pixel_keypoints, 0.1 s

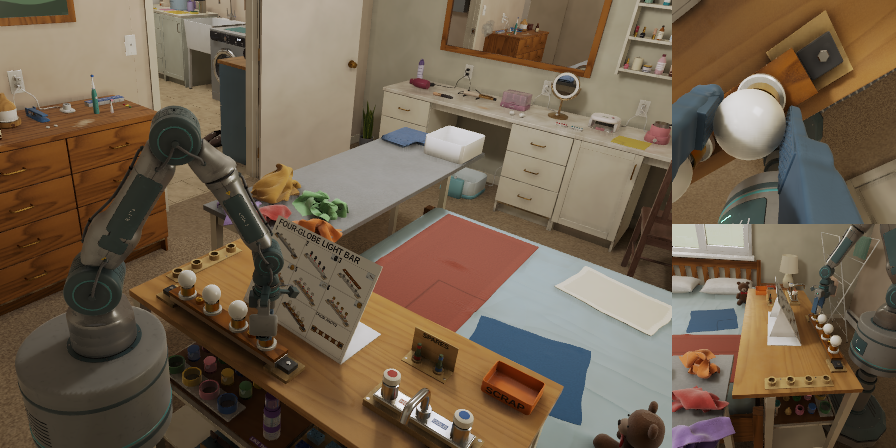R -190 300 1468, -8 88 47, 3 47 -88, 54. Base. Camera 1863, 7 -88 -46

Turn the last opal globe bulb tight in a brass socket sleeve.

R428609500431652497424675502 B500500500
